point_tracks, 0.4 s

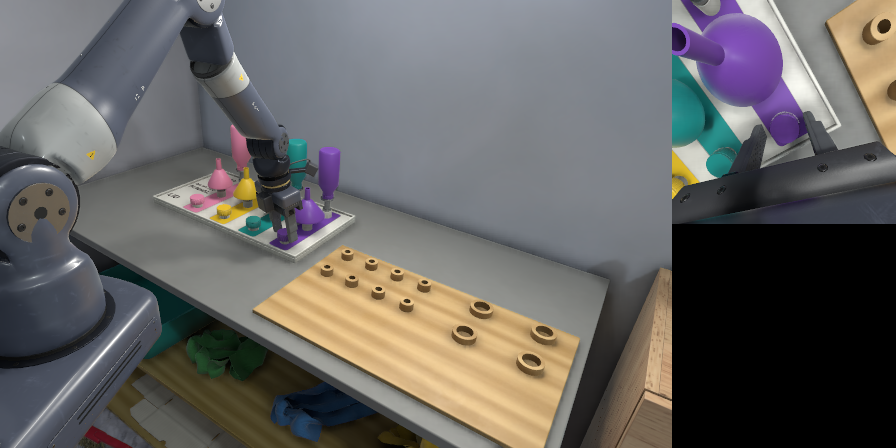R -117 16 1063, 9 82 57, 65 38 -66, 50. Base. Camera 1326, 4 -88 -47
0: (275.2, 184.7, 0.995)
1: (275.2, 224.3, 1.086)
2: (292.9, 236.2, 1.040)
base: (0.000, 0.000, 0.000)

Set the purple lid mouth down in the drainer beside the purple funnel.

0: (273.3, 158.0, 0.961)
1: (273.5, 201.1, 1.052)
2: (291.7, 212.4, 1.006)
